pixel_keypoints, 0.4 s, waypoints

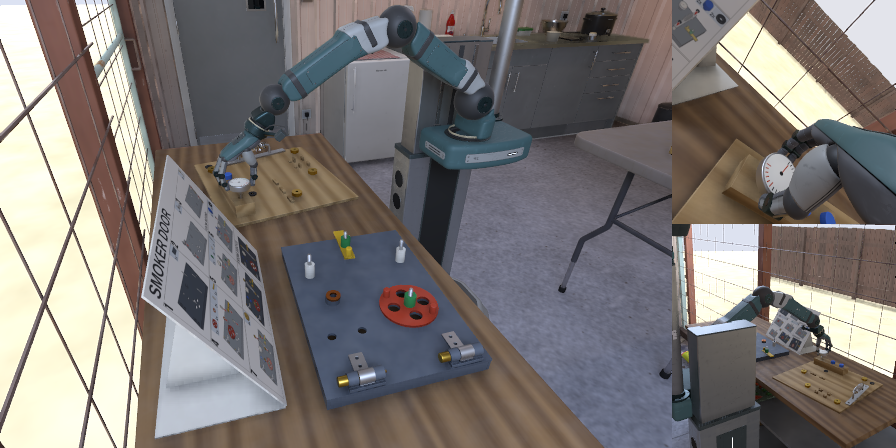R -257 -109 1086, -1 85 53, -95 16 -28, 50, tips 15 14 124, 24 79 125, 6 79 125. Base. Camera 581, 1 -85 -53

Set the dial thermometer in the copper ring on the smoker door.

R407344438423412442401417442t501516498i499492499m500492498 B500500500
